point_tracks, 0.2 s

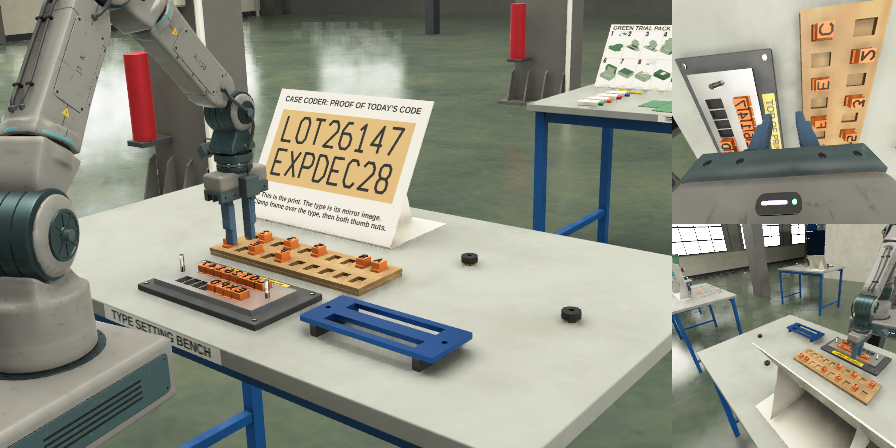R -171 19 1525, 5 96 29, 67 -25 70, 33. Base. Camera 535, -5 -95 -29
0: (233.9, 168.5, 1.490)
1: (228.6, 237.3, 1.507)
2: (250.5, 229.8, 1.544)
base: (0.000, 0.000, 0.000)

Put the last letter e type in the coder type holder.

0: (242.6, 164.1, 1.534)
1: (237.5, 231.0, 1.551)
2: (258.5, 223.7, 1.588)
